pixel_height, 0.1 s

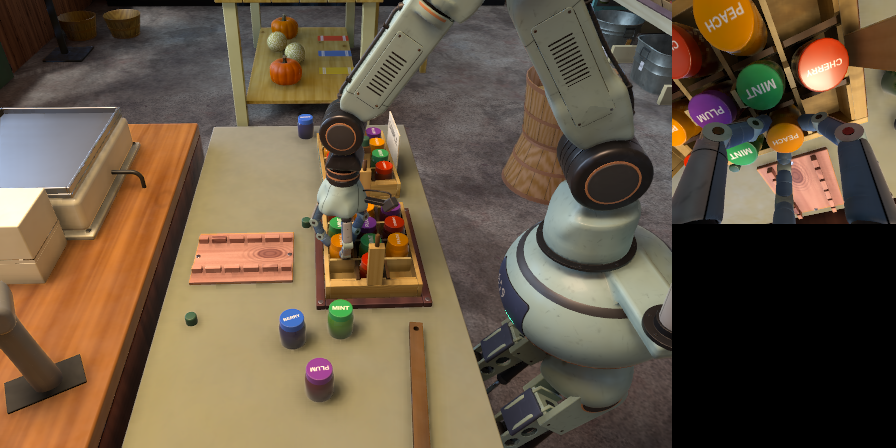R 18 656 760, 0 100 0, -76 0 -65, 34, tips 0 -24 146, 22 13 146, -22 13 146. Base. Camera 715, 1 63 78, 100 -1 0

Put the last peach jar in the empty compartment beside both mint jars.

R340242060500500500485t500509496i487493495m512493495 B500500500
